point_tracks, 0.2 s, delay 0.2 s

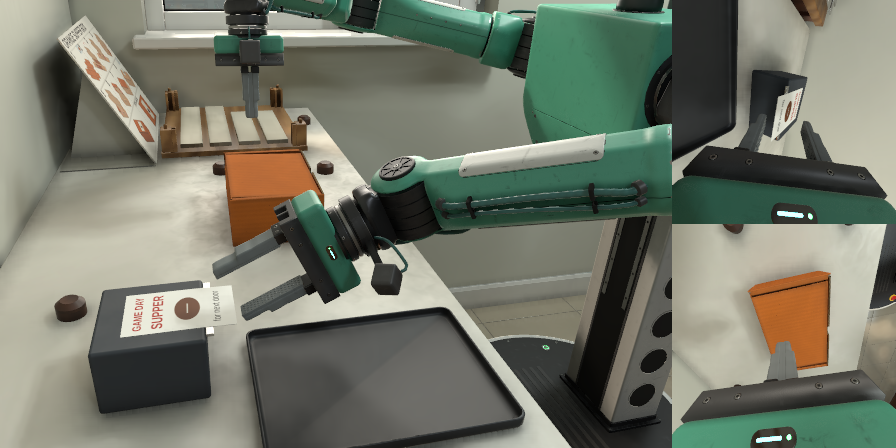R -144 -193 961, 1 96 28, 98 -6 19, 0. L -105 69 607, -89 46 -1, -40 -78 -49, 52. Base. Camera 421, 2 -90 -43
0: (247.1, 35.3, 0.928)
1: (244.7, 109.6, 0.960)
2: (256.5, 109.3, 0.963)
10: (336.6, 235.5, 0.609)
11: (221.2, 262.5, 0.590)
12: (253.6, 310.7, 0.625)
base: (0.000, 0.000, 0.000)

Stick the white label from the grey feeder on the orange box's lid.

0: (247.1, 35.4, 0.928)
1: (244.7, 109.7, 0.960)
2: (256.6, 109.4, 0.963)
10: (326.3, 237.6, 0.607)
11: (210.2, 264.7, 0.588)
12: (243.3, 313.0, 0.623)
